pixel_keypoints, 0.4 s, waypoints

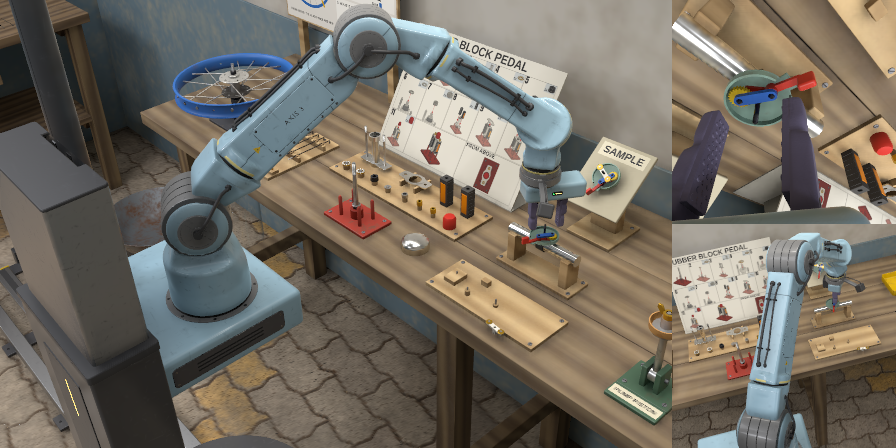R 354 -4 1431, 7 82 57, -99 12 -6, 37. Camera 1768, -7 -82 -57

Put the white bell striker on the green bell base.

R687437456689525458671531455
